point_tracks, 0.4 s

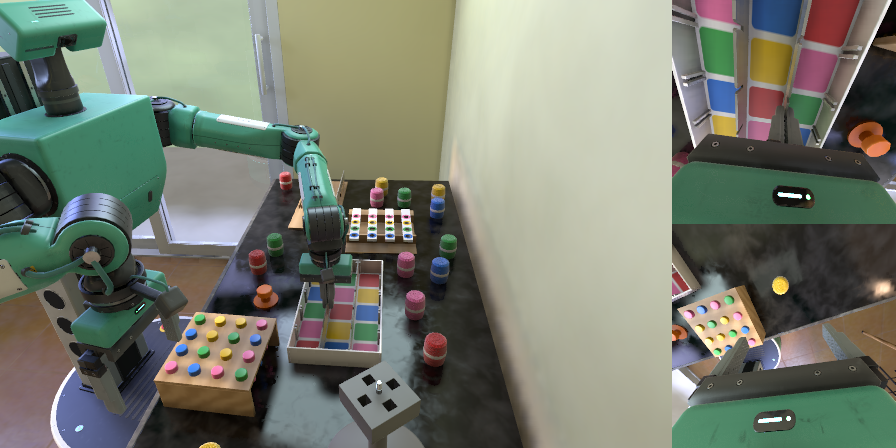R -253 189 566, 4 86 51, -27 50 -82, 110. L -18 179 973, 4 86 50, -99 -2 11, 2. Base. Camera 684, -4 -86 -51
0: (118.9, 295.1, 0.504)
1: (174.1, 329.7, 0.619)
2: (111.2, 406.0, 0.513)
10: (324.7, 258.0, 0.912)
11: (322.5, 300.8, 0.974)
12: (332.0, 301.2, 0.972)
base: (0.000, 0.000, 0.000)

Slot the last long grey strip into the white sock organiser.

0: (120.3, 295.9, 0.504)
1: (175.1, 330.5, 0.619)
2: (112.3, 406.8, 0.512)
10: (324.9, 259.3, 0.913)
11: (318.1, 301.7, 0.976)
12: (336.7, 302.5, 0.972)
